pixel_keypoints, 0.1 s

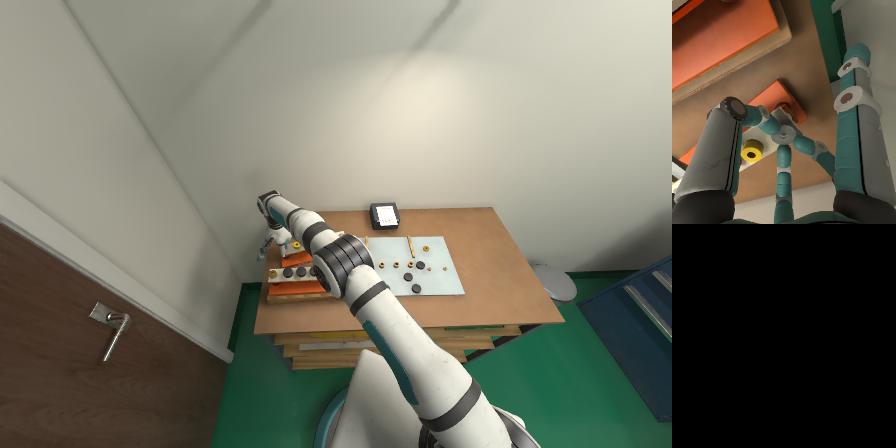R -210 96 968, 0 65 76, -25 -74 63, 23, tips 0 -20 132, 98 -31 141, 11 16 132, -11 16 132, -95 -30 143. Base. Camera 1738, 0 -65 -76

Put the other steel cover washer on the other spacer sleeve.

R442508506448539510447532500t500503498i505498496m499497498r501498499l500500500
